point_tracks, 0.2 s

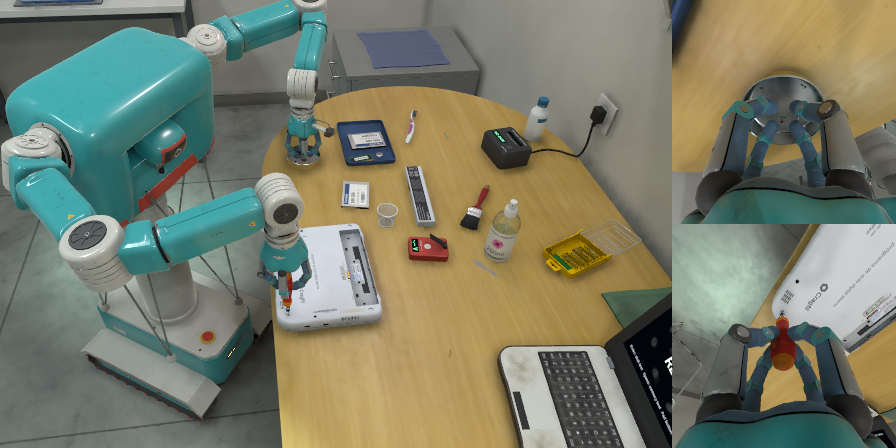R -93 115 1029, 0 72 70, 100 2 -2, 17, tips 0 -16 122, 14 0 122, 0 14 122, -16 0 122. L -90 -194 1492, -3 72 70, 16 69 -71, 22, tips 0 17 123, 18 0 123, 0 -18 123, -18 0 123. Base. Camera 1674, 3 -72 -69
0: (281.6, 239.4, 0.945)
1: (276.0, 283.3, 1.029)
2: (295.3, 283.8, 1.028)
3: (0.000, -0.016, 0.122)
4: (0.014, 0.000, 0.122)
5: (0.000, 0.014, 0.122)
6: (-0.016, 0.000, 0.122)
10: (301.7, 115.0, 1.408)
11: (303.0, 157.0, 1.477)
12: (301.3, 147.9, 1.506)
13: (0.000, 0.017, 0.123)
14: (0.018, 0.000, 0.123)
15: (0.000, -0.018, 0.123)
16: (-0.018, 0.000, 0.123)
base: (0.000, 0.000, 0.000)

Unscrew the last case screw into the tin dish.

0: (281.7, 240.5, 0.945)
1: (280.1, 286.1, 1.026)
2: (290.7, 281.9, 1.034)
3: (0.000, 0.014, 0.098)
4: (-0.025, 0.007, 0.086)
5: (0.005, -0.025, 0.086)
6: (0.023, 0.007, 0.087)
10: (301.9, 115.0, 1.408)
11: (303.2, 157.0, 1.477)
12: (301.5, 147.9, 1.506)
